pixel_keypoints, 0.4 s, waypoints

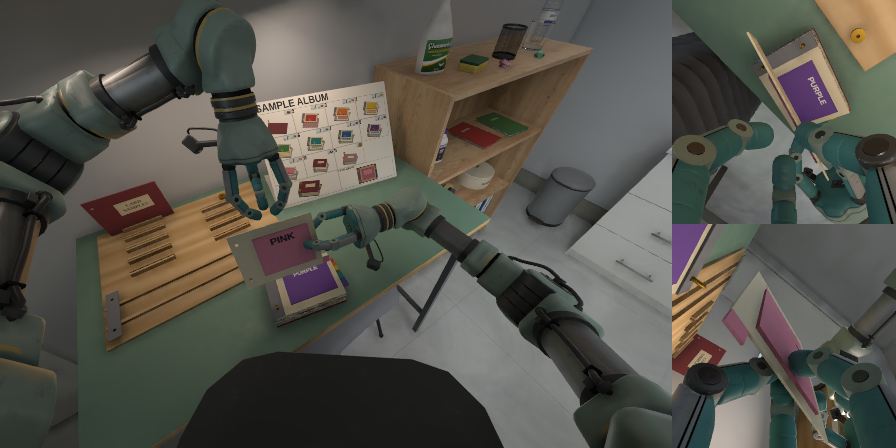R -54 34 531, -93 29 -24, 4 -57 -82, 0, tips 0 -7 145, 10 6 146, -6 2 145. L -125 -29 459, 10 83 54, -37 -48 80, 19, tips 0 18 147, 15 -9 146, -15 -9 146. Base. Camera 560, 0 -68 -73

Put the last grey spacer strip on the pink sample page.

R536506517486544532482522529t500518489i473483479m524492483 L384394516401483528412504497t500512500i511494500m489493500 B500500500
